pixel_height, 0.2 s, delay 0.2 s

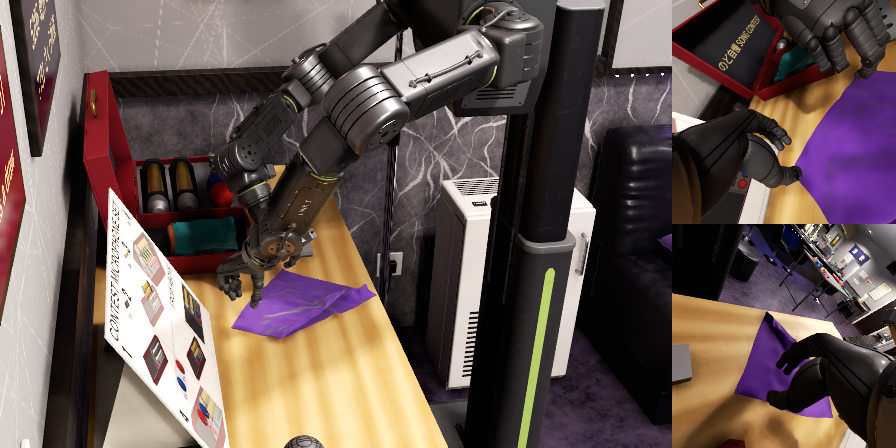R -77 858 1468, 1 100 -1, 77 -1 -64, 30, tips 12 18 104, 20 61 105, 5 60 105, -8 34 55, -18 33 50. L -134 859 1327, 0 100 0, 77 0 -64, 30, tips 13 -18 105, 20 -61 105, 5 -61 105, -8 -34 56, -17 -33 50. Base. Camera 911, 1 47 88, 100 -3 0

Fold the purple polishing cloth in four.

R285264032500493500498t501501500i500501500m500501500r500500500l500500500 L247305032500490500495t500498500i500502500m500501500r500500499l500500499 B500500500
